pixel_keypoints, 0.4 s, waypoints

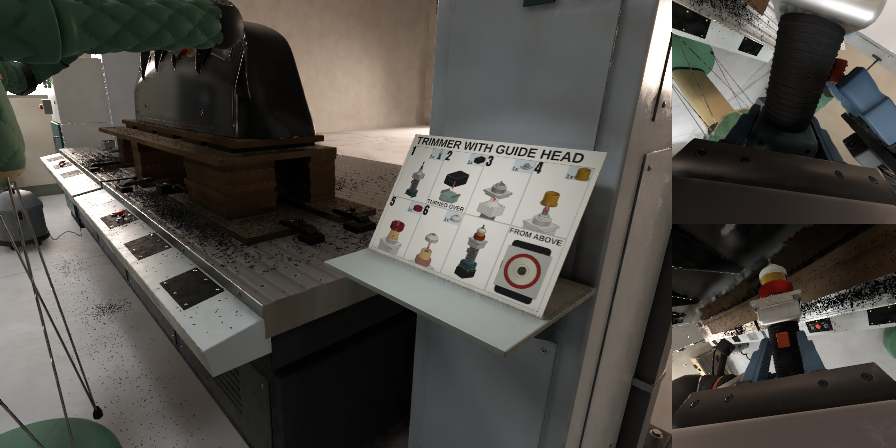R -600 -700 1467, -19 65 74, 44 73 -53, 36. L -662 -671 1432, 44 73 -53, 61 -67 -43, 64. Base. Camera 461, 0 -95 -30

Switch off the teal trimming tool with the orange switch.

R327151500330200496331206504 L302184499312194501305222498 B500500500
